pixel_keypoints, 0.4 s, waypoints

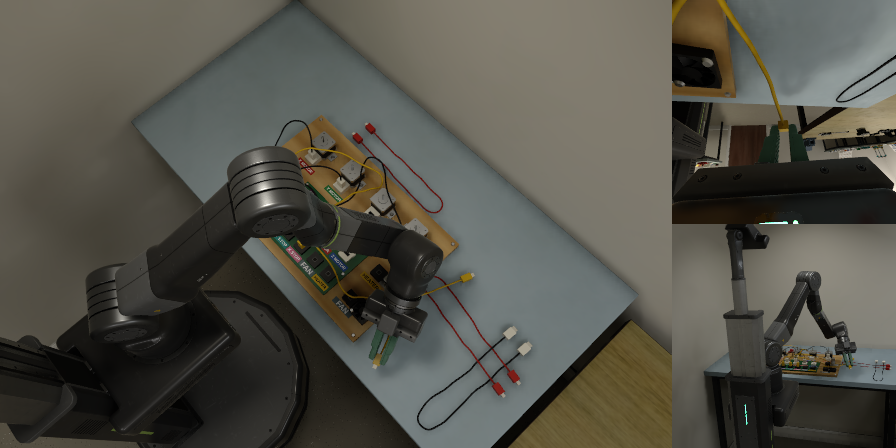R 85 256 1145, -27 88 40, 87 40 -28, 13. Base. Camera 1237, -7 -37 -93

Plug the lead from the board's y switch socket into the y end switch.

R572586452561643485569650486 B500500500
